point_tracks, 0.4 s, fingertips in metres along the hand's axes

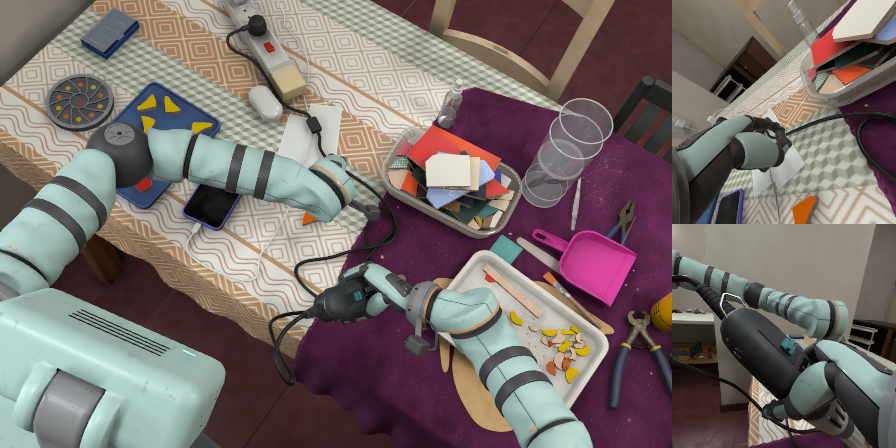R 4 111 1064, -76 41 51, -39 -91 15, 15, tips 9 13 106, 16 45 102, 4 37 94. L -6 -55 1265, -6 44 90, -10 89 -44, 0, tips 27 -64 82, 24 -92 102, 4 -34 54. Base. Camera 1155, 7 -44 -90
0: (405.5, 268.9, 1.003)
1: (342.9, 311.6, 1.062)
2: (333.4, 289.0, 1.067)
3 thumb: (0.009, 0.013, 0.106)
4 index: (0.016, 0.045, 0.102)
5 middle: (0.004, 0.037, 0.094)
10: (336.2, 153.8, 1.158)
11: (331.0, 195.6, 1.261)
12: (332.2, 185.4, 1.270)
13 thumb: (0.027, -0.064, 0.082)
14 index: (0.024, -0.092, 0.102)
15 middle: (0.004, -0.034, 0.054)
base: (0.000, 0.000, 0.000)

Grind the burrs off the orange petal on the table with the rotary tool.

0: (405.8, 268.5, 1.002)
1: (341.3, 306.5, 1.062)
2: (335.8, 293.5, 1.065)
3 thumb: (0.011, 0.030, 0.105)
4 index: (0.017, 0.030, 0.095)
5 middle: (0.005, 0.029, 0.087)
10: (336.0, 153.8, 1.157)
11: (329.0, 210.0, 1.248)
12: (333.7, 171.6, 1.282)
13 thumb: (0.013, 0.007, 0.104)
14 index: (0.013, -0.089, 0.104)
15 middle: (0.005, -0.035, 0.060)
